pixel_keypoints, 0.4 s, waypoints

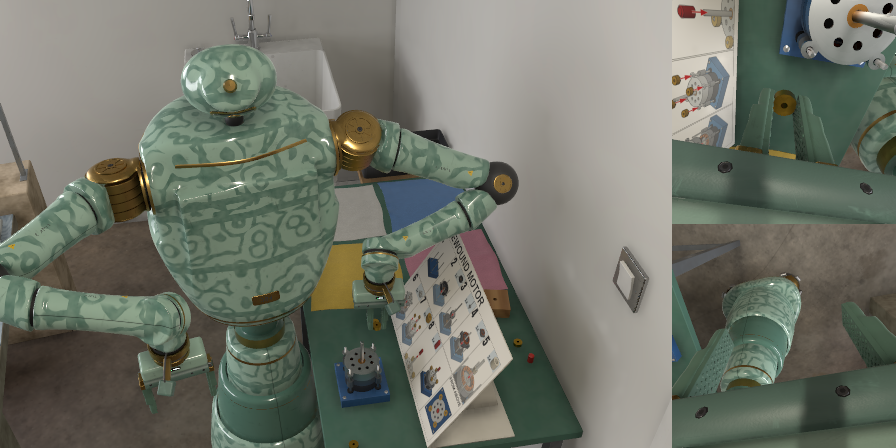R -279 314 1300, 3 77 64, -94 23 -24, 98. L 93 227 1631, 0 77 64, -100 6 -6, 19. Base. Camera 1335, -2 -77 -63

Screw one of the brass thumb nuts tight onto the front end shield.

R336691500 L537604476529662477543660477 B500500500
